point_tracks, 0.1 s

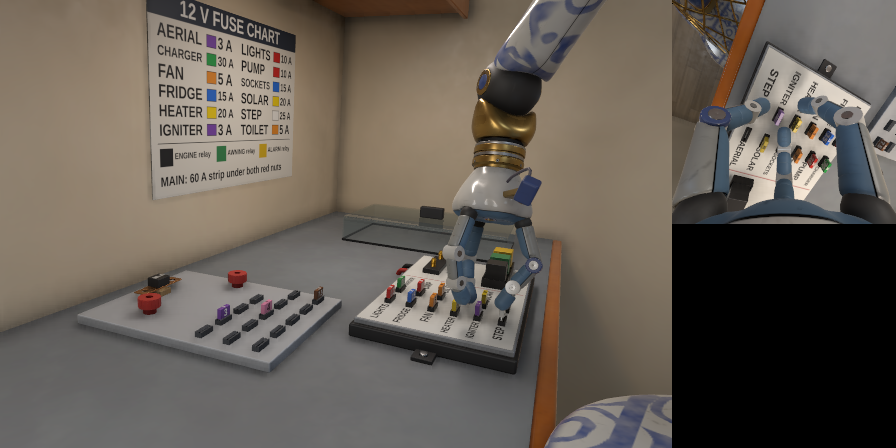R 169 83 588, -16 98 -6, -90 -12 43, 38, tips 0 -27 146, 23 13 147, -23 14 146. Base. Camera 254, 5 -98 -21
0: (492.3, 193.4, 0.595)
1: (503.1, 297.3, 0.576)
2: (453.5, 288.4, 0.600)
3: (0.000, -0.027, 0.146)
4: (0.023, 0.013, 0.147)
5: (-0.023, 0.014, 0.146)
base: (0.000, 0.000, 0.000)

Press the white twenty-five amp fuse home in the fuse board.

0: (493.1, 198.0, 0.596)
1: (504.9, 302.2, 0.580)
2: (452.0, 292.1, 0.604)
3: (0.000, -0.033, 0.149)
5: (-0.024, 0.014, 0.146)
base: (0.000, 0.000, -0.001)
